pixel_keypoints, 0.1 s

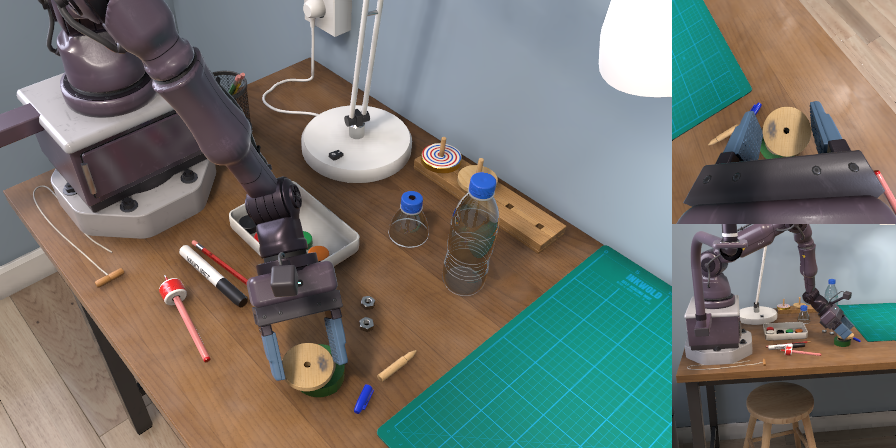R -31 152 740, 22 97 -5, -96 20 -21, 60. Camera 691, 0 -71 -70

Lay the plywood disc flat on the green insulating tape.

R460542527510684525452705529
